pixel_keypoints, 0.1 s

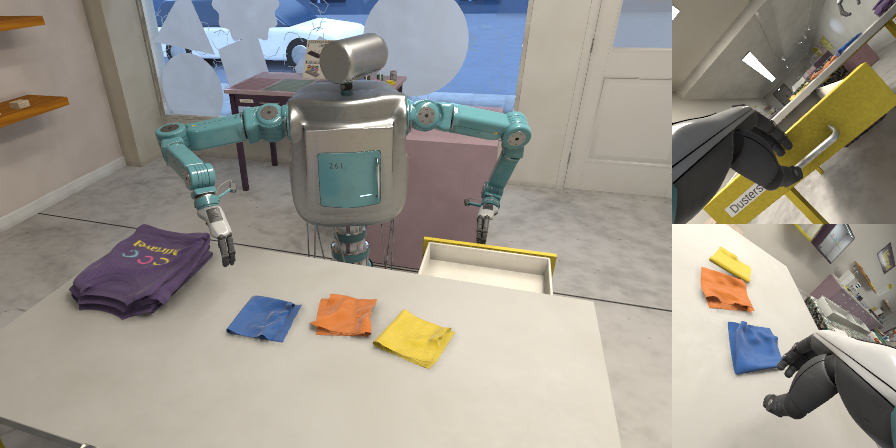R -293 86 1289, 4 88 48, 44 42 -80, 40, tips 15 19 124, 22 74 125, 4 74 125. L 498 58 1662, -16 98 -8, 29 12 95, 28, tips 16 -25 125, 21 -68 126, 4 -68 125. Base. Camera 1618, -4 -88 -48

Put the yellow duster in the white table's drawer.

R383487500387538502393555497t500500500i500500500m500499500 L648464490644516497644515490t500502500i500497500m500498500 B500500500
